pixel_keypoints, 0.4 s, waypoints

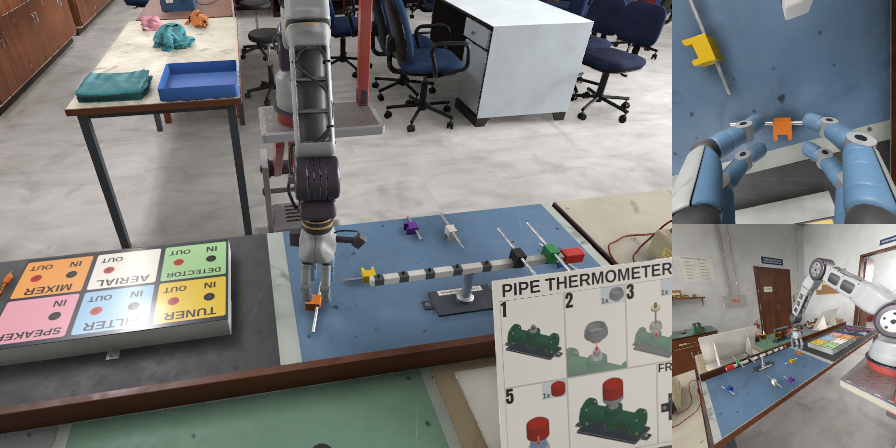R -34 125 960, 0 81 58, -9 58 -81, 42, tips 18 -29 147, 18 29 147, -18 29 147, -18 -29 147. Base. Camera 681, 0 -81 -59

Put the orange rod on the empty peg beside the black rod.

R482535519484589515481617521t500500500i500500500m500500500r500500500 B500500500
